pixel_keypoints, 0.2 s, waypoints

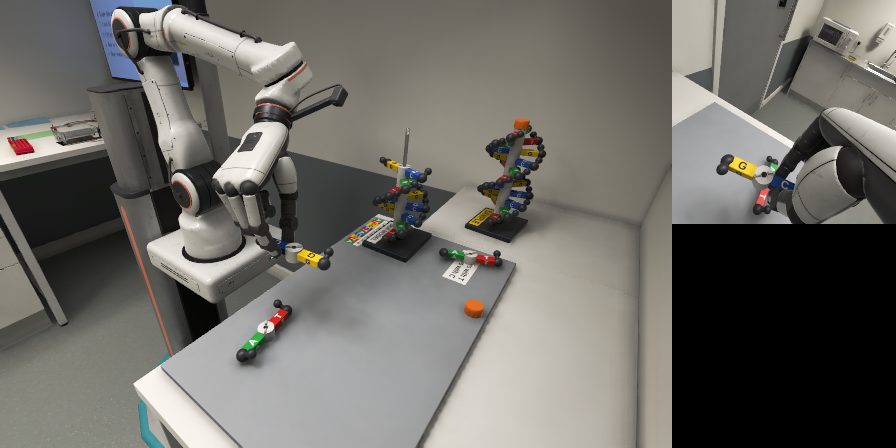R -94 31 571, 19 91 36, -52 40 -75, 3, tips 21 48 176, 23 81 178, 9 64 89, -15 60 80, -31 59 73. Base. Camera 1373, -1 -88 -48

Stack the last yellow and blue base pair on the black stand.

R448381536469481534463487541t502516495i502484494m500500500r500502499l501500500 B500500500
